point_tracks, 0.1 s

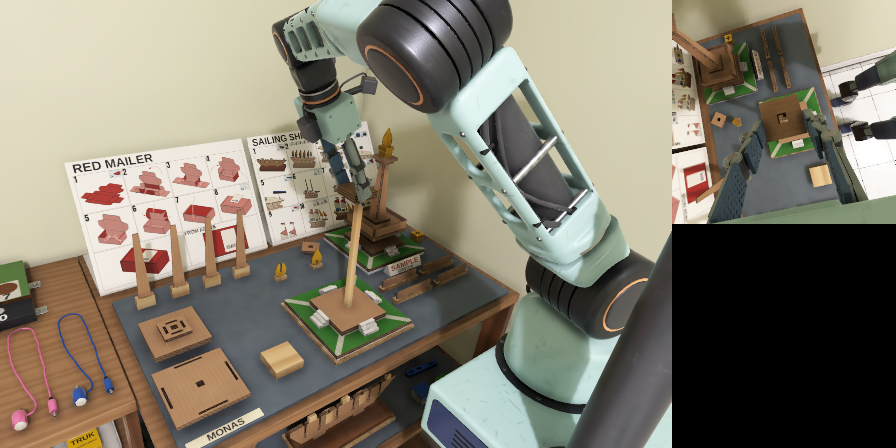R 29 -76 850, 28 69 67, 58 43 -69, 53. Base. Camera 674, 8 -87 -48
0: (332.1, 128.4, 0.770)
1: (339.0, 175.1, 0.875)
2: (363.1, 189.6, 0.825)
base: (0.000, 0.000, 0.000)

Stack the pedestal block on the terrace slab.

0: (334.8, 131.7, 0.775)
1: (342.2, 177.8, 0.879)
2: (365.1, 191.6, 0.831)
